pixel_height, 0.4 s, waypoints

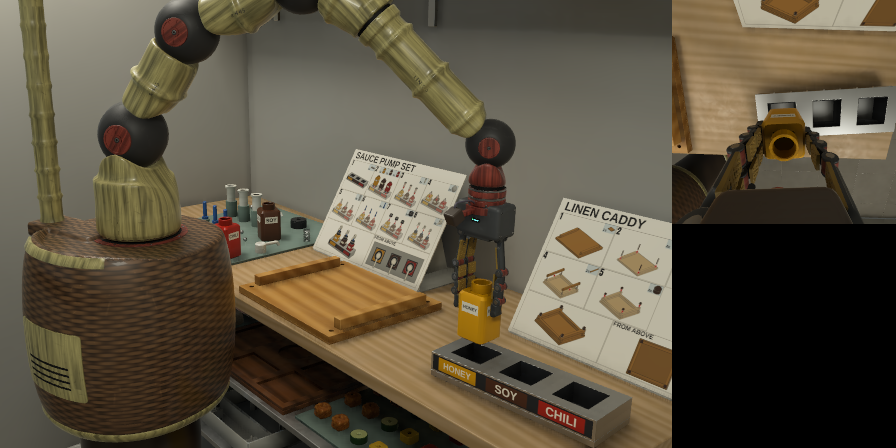R 254 508 1283, -1 100 0, 66 1 -75, 57. Base. Camera 664, 0 28 96, 100 0 0

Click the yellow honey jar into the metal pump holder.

R478300152500500499492 B500500500
